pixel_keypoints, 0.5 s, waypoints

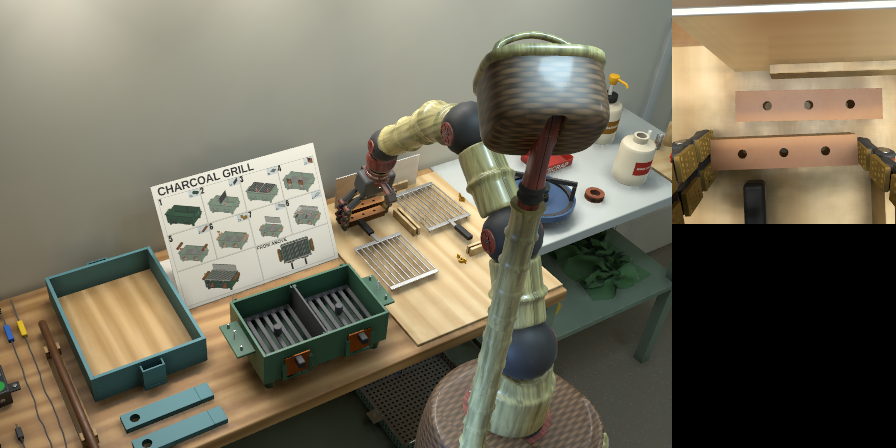R 73 -19 2214, -17 63 76, 86 -29 43, 123. Base. Camera 2216, 5 -78 -62

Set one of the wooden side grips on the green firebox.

R536431491505486493547465491 B500500500
